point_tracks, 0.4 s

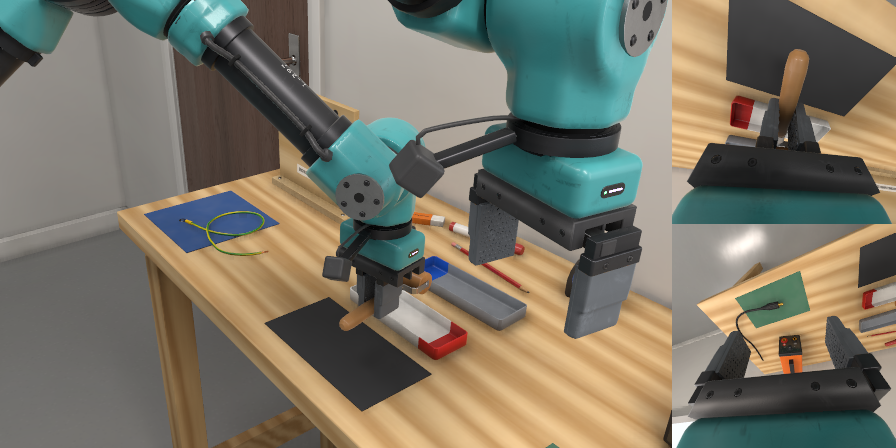R 145 38 479, 0 89 45, -44 -41 80, 94. L 54 96 841, -1 90 44, -72 -31 61, 15. Camera 535, 0 -89 -45
0: (563.3, 113.5, 0.424)
1: (597.5, 316.6, 0.433)
2: (488.1, 241.4, 0.524)
10: (381.8, 213.5, 0.788)
11: (367.4, 294.2, 0.852)
12: (388.5, 304.9, 0.831)

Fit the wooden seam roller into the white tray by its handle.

10: (389.9, 206.4, 0.806)
11: (383.1, 286.9, 0.868)
12: (388.2, 295.0, 0.851)
